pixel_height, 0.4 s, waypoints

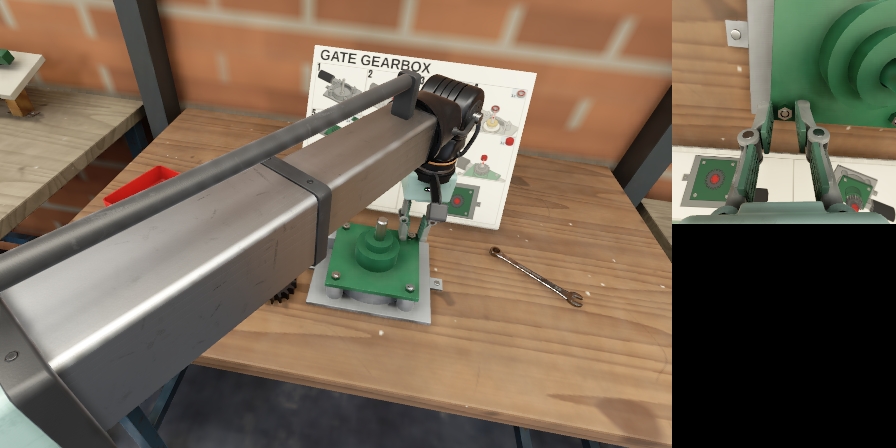R 164 446 477, 0 100 0, -100 0 3, 21. Base. Camera 512, 4 68 74, 100 -6 0

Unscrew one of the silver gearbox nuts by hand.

R412230066500500500479 B500500500
